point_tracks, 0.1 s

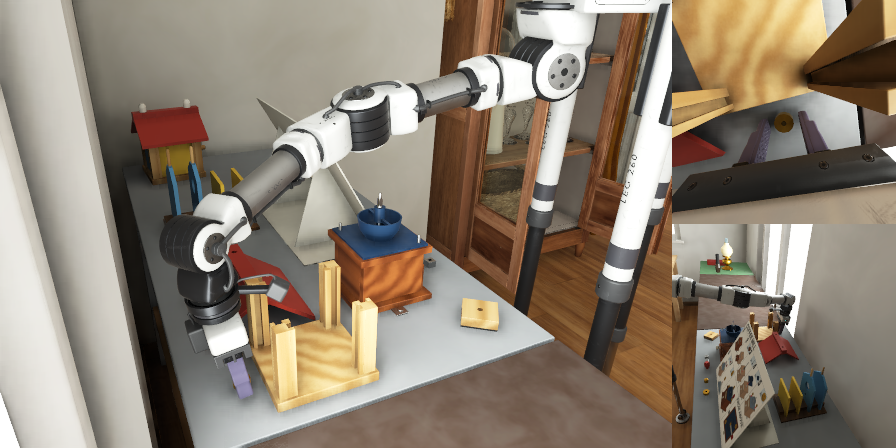R -136 217 739, 16 87 48, 38 39 -84, 40. Base. Camera 1288, 0 -91 -42
0: (216.6, 309.5, 0.682)
1: (234.2, 362.9, 0.764)
2: (243.9, 390.0, 0.714)
base: (0.000, 0.000, 0.000)

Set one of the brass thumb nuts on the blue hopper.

0: (216.7, 309.7, 0.682)
1: (237.3, 371.6, 0.748)
2: (240.6, 380.8, 0.731)
